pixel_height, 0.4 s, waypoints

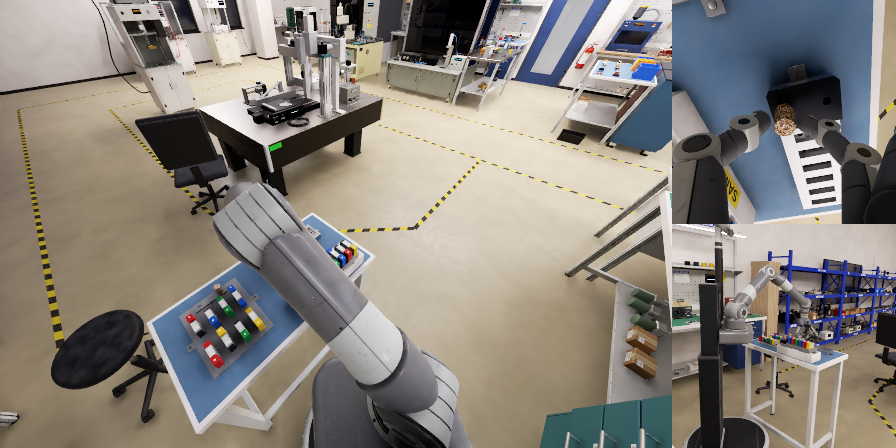R -255 732 532, 0 100 0, -49 0 87, 28, tips 0 -27 176, 30 123 159, 0 25 178, -30 125 157. Base. Camera 811, 0 72 70, 100 0 0

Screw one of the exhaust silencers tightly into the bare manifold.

R271255079500399500499t500500500i500502498m500499500r500500500 B500500500
